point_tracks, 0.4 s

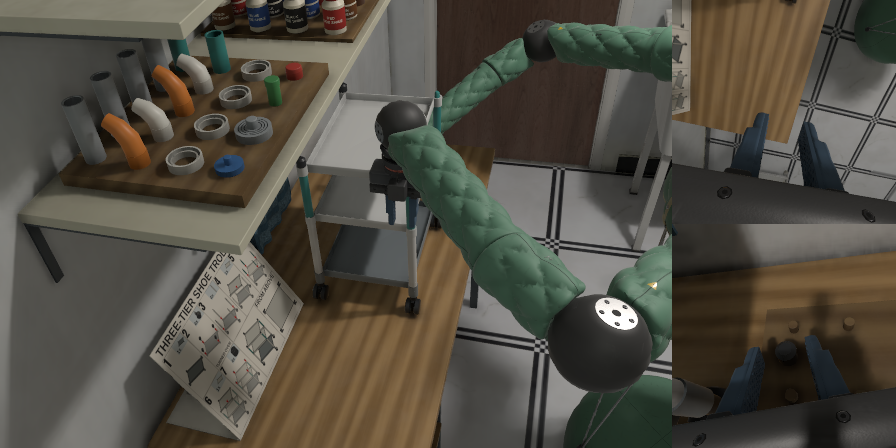R 44 -133 2041, -74 44 50, 11 -66 75, 40. L 128 -10 1256, 8 76 64, 95 13 -27, 30. Base. Camera 1298, -10 -75 -65
0: (379.0, 161.7, 1.981)
1: (348.3, 186.4, 2.019)
2: (350.1, 174.8, 2.063)
10: (400.4, 166.9, 1.178)
11: (414.1, 219.3, 1.249)
12: (388.9, 216.1, 1.262)
base: (0.000, 0.000, 0.000)

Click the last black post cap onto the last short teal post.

0: (374.2, 169.4, 2.002)
1: (343.9, 193.6, 2.039)
2: (345.8, 181.9, 2.084)
10: (400.3, 167.1, 1.178)
11: (413.9, 219.5, 1.249)
12: (388.7, 216.2, 1.262)
